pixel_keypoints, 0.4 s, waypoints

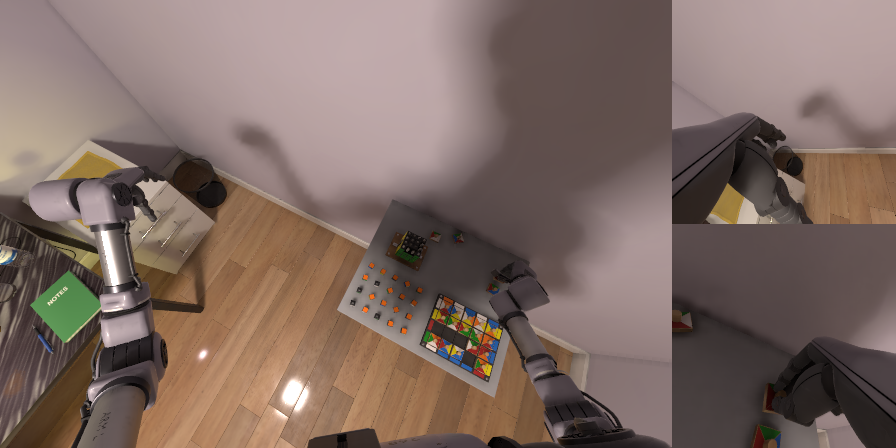R 584 180 900, 0 36 93, 73 -64 25, 4, tips 15 36 124, 21 55 125, 5 55 125, -11 40 63, -27 38 57. L -481 -71 680, 0 36 93, 14 92 -36, 96, tips 15 12 123, 26 -105 124, 5 -106 125, -16 -106 122, -40 -102 103. Base. Camera 946, 0 -36 -93

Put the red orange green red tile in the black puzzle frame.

R672591445648599455652596450t501509497i500495498m500497498r500500496l500500498 L284421500 B500500500
